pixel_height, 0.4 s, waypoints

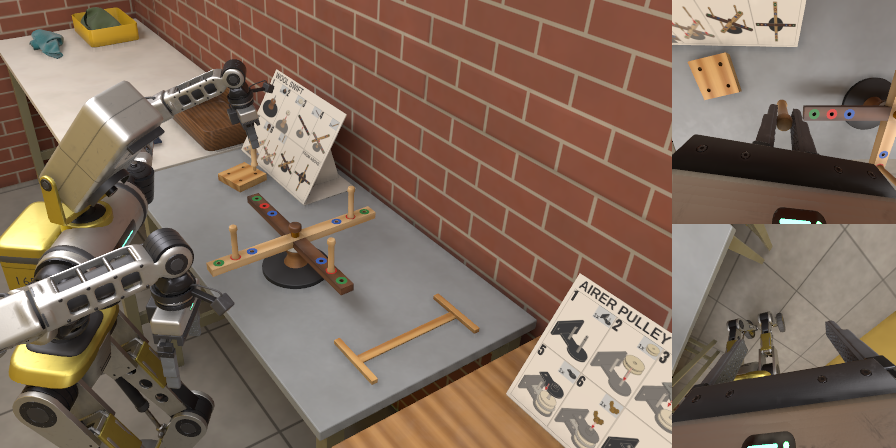R -245 808 809, 0 100 0, -10 0 -100, 110. L -222 860 1685, 18 98 8, 35 1 -94, 19. Base. Camera 1093, 1 56 83, 100 -1 0

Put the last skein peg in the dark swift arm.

R184353285 L259159225499500500481 B500500500
